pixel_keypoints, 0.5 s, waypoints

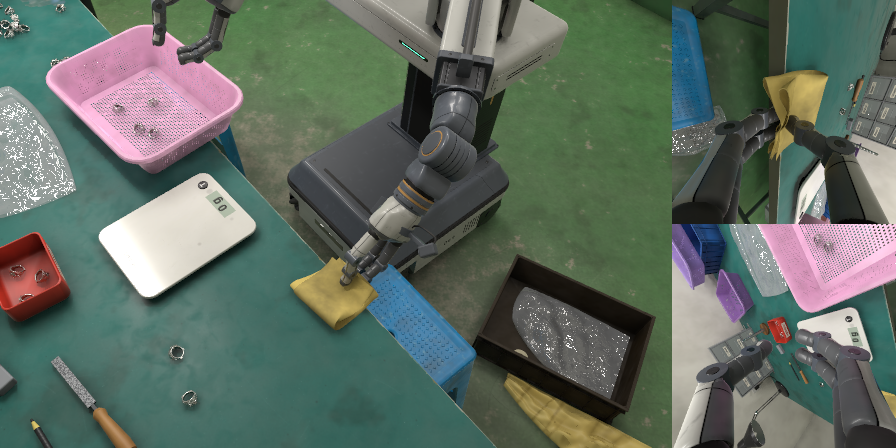R -245 -270 858, -64 68 36, 70 33 63, 25, tips 0 -21 145, 12 20 146, -12 20 146. L 25 85 912, -58 77 26, -51 -10 -85, 1, tips 0 9 146, 12 -7 147, -12 -12 147. Camera 1561, 1 -59 -81

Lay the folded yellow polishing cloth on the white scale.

R383139500324219498352244502t500500500i500501500m500500500 L561492507514577509519578505t500496500i500505500m500510500
